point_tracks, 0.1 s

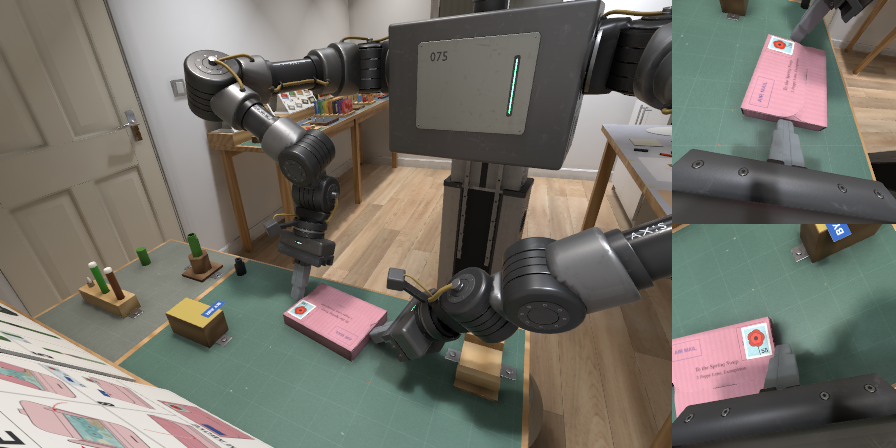R -77 140 681, -19 97 13, -78 -23 58, 0. L 75 191 581, -53 43 74, 61 -41 68, 0. Camera 1265, -8 -88 -46
0: (307.2, 234.6, 0.665)
1: (300.4, 293.6, 0.675)
2: (293.3, 290.2, 0.687)
10: (428.9, 318.6, 0.493)
11: (381.1, 330.0, 0.588)
12: (375.1, 337.3, 0.574)

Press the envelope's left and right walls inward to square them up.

0: (299.9, 223.7, 0.659)
1: (299.7, 285.8, 0.663)
2: (281.7, 277.8, 0.690)
10: (438.4, 315.7, 0.477)
11: (394.2, 320.3, 0.587)
12: (375.6, 342.5, 0.547)
